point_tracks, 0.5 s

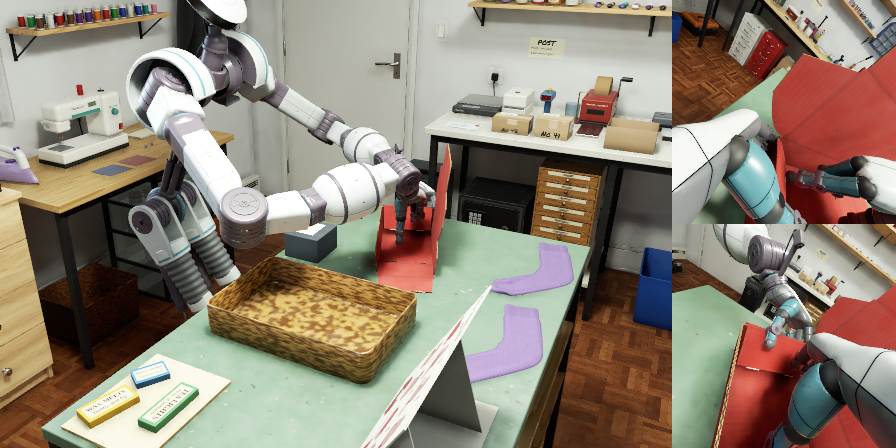R 218 15 1901, 2 89 45, 50 -40 77, 85, tips 21 -14 152, 22 130 153, 8 54 93. L 256 -25 1980, -16 73 -67, -95 -31 -10, 76, tips 21 9 152, 22 -120 155, 9 -55 93. Base. Camera 843, 0 -91 -41
0: (409.7, 191.0, 1.848)
1: (401.0, 235.5, 1.861)
2: (415.7, 221.1, 1.942)
3: (0.021, -0.014, 0.152)
4: (0.022, 0.130, 0.153)
5: (0.008, 0.054, 0.093)
10: (420.9, 188.0, 2.060)
11: (403.5, 209.9, 1.975)
12: (432.5, 219.5, 1.985)
13: (0.021, 0.009, 0.152)
14: (0.022, -0.120, 0.155)
15: (0.009, -0.055, 0.093)
base: (0.000, 0.000, 0.000)

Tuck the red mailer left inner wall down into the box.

0: (408.8, 199.2, 1.886)
1: (401.6, 242.5, 1.907)
2: (416.0, 226.2, 1.985)
3: (0.022, -0.014, 0.151)
10: (419.5, 189.0, 2.059)
11: (403.5, 211.9, 1.973)
12: (432.1, 220.3, 1.984)
13: (0.020, 0.008, 0.152)
14: (0.022, -0.118, 0.155)
15: (0.008, -0.054, 0.093)
